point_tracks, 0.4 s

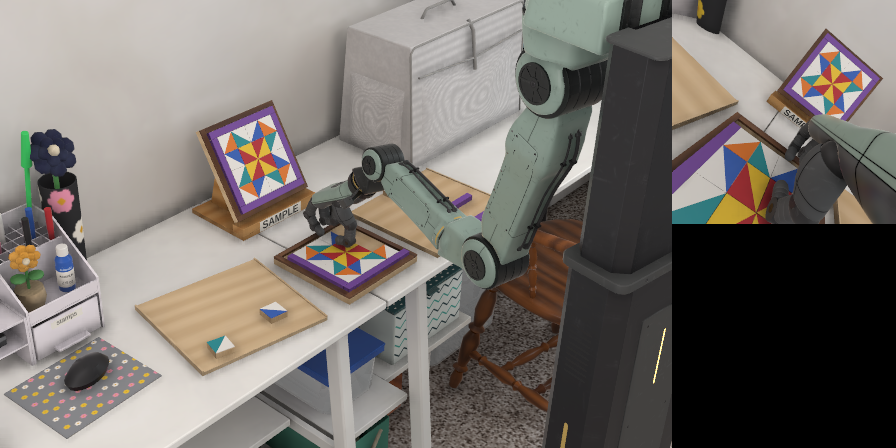R -11 35 2337, -1 85 53, -74 -36 57, 21, tips 22 28 128, 23 84 131, 8 54 76, -13 52 68. Base. Camera 1283, 1 -85 -53
0: (330.2, 191.2, 2.274)
1: (336.8, 242.4, 2.325)
2: (322.8, 235.4, 2.349)
3: (0.022, 0.028, 0.128)
4: (0.023, 0.084, 0.131)
5: (0.008, 0.054, 0.076)
6: (-0.013, 0.052, 0.068)
base: (0.000, 0.000, 0.000)

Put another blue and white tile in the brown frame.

0: (330.2, 191.5, 2.274)
1: (338.0, 243.2, 2.323)
2: (321.6, 235.0, 2.351)
3: (0.022, 0.022, 0.129)
4: (0.022, 0.086, 0.131)
